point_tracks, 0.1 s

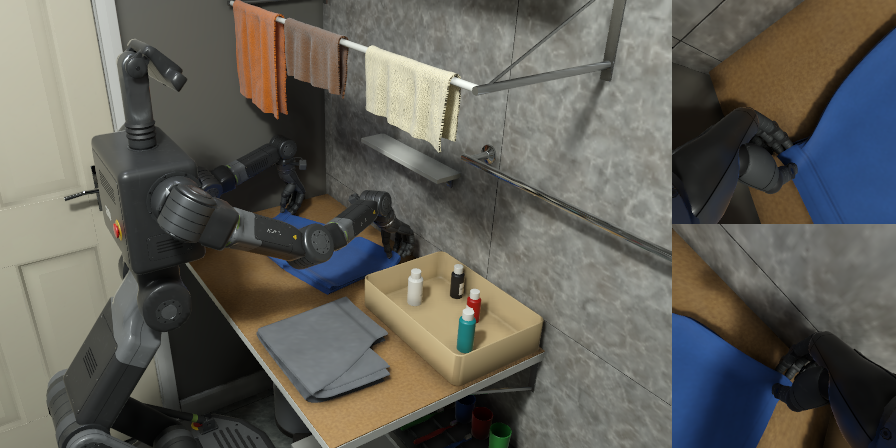R 168 85 1923, -3 90 43, 73 -27 62, 13, tips 15 36 124, 21 63 126, 3 64 126, -14 65 123, -29 66 110. L -166 -46 2187, -37 92 11, -66 -18 -73, 20, tips 15 -30 124, 22 -64 127, 4 -66 126, -14 -71 124, -30 -69 111. Base. Camera 1806, -1 -89 -46
0: (394.3, 215.0, 1.871)
1: (387.8, 253.4, 1.913)
2: (395.3, 250.1, 1.933)
3: (0.015, 0.036, 0.124)
4: (0.021, 0.063, 0.126)
5: (0.003, 0.064, 0.126)
6: (-0.014, 0.065, 0.123)
7: (-0.029, 0.066, 0.110)
10: (298.9, 176.3, 2.173)
11: (281.6, 208.2, 2.172)
12: (290.0, 210.5, 2.201)
13: (0.015, -0.030, 0.124)
14: (0.022, -0.064, 0.127)
15: (0.004, -0.066, 0.126)
16: (-0.014, -0.071, 0.124)
17: (-0.030, -0.069, 0.111)
base: (0.000, 0.000, 0.000)

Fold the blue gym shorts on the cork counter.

0: (394.1, 214.5, 1.873)
1: (384.2, 254.4, 1.906)
2: (398.5, 248.0, 1.944)
3: (0.015, 0.018, 0.123)
4: (0.021, 0.076, 0.125)
5: (0.004, 0.075, 0.125)
6: (-0.013, 0.074, 0.122)
7: (-0.027, 0.075, 0.109)
10: (302.3, 175.3, 2.176)
11: (281.6, 206.3, 2.164)
12: (296.9, 210.4, 2.216)
13: (0.015, -0.012, 0.124)
14: (0.021, -0.081, 0.125)
15: (0.004, -0.080, 0.125)
16: (-0.012, -0.078, 0.122)
17: (-0.028, -0.080, 0.109)
